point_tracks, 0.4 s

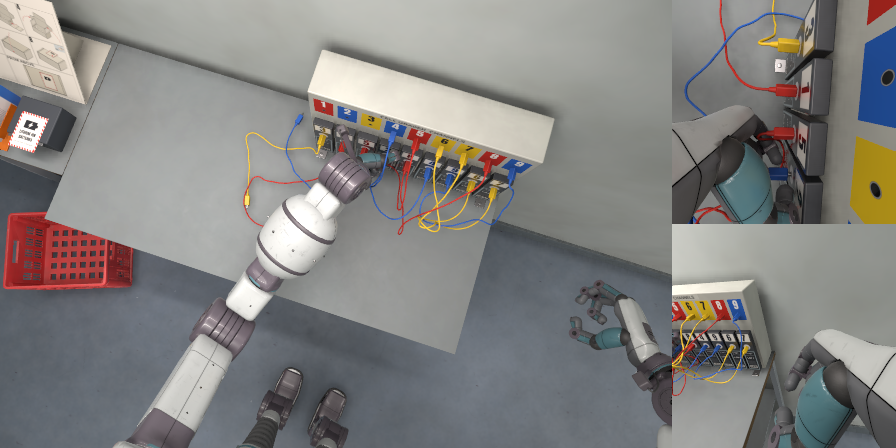R 505 183 1003, -56 -5 82, 38 -90 21, 13, tips 24 35 133, 26 82 135, 9 55 93. L 131 -160 1191, 81 -29 52, 49 -16 -85, 18, tips 25 -32 133, 25 -86 136, 8 -55 93. Base. Camera 1286, -1 -15 -99
0: (634.7, 321.5, 0.904)
1: (571.1, 316.5, 0.999)
2: (575.4, 301.9, 1.006)
3: (0.024, 0.035, 0.133)
4: (0.026, 0.082, 0.135)
5: (0.009, 0.055, 0.093)
10: (349.4, 170.4, 1.129)
11: (391.5, 157.4, 1.175)
12: (382.7, 161.4, 1.207)
13: (0.025, -0.032, 0.133)
14: (0.025, -0.086, 0.136)
15: (0.008, -0.055, 0.093)
base: (0.000, 0.000, 0.000)

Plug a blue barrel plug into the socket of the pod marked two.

0: (634.8, 321.6, 0.904)
1: (571.1, 316.5, 0.999)
2: (575.4, 301.9, 1.006)
4: (0.025, 0.083, 0.135)
5: (0.008, 0.054, 0.093)
10: (347.5, 178.0, 1.135)
11: (389.3, 163.9, 1.181)
12: (380.9, 167.7, 1.212)
13: (0.024, -0.032, 0.133)
14: (0.025, -0.084, 0.136)
